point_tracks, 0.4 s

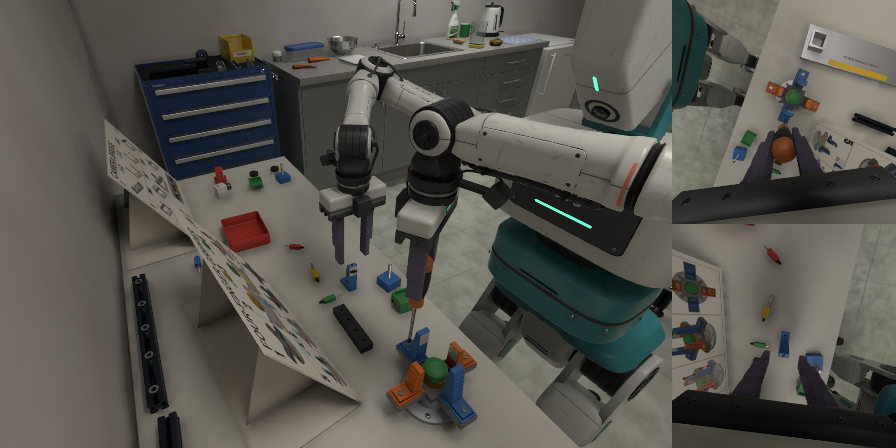R 36 63 822, 1 82 57, 88 -28 38, 52. L 132 96 597, 2 82 57, -51 50 -70, 30. Base. Camera 636, -2 -82 -57
0: (351.9, 205.8, 0.754)
1: (336.9, 257.0, 0.809)
2: (365.1, 246.8, 0.836)
10: (426.7, 221.3, 0.528)
11: (412.0, 293.0, 0.579)
12: (423.0, 273.9, 0.614)
base: (0.000, 0.000, 0.000)

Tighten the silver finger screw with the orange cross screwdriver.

0: (351.5, 206.0, 0.754)
1: (336.6, 257.1, 0.809)
2: (364.8, 246.9, 0.836)
10: (425.1, 224.8, 0.530)
11: (409.9, 286.4, 0.598)
12: (422.2, 285.5, 0.599)
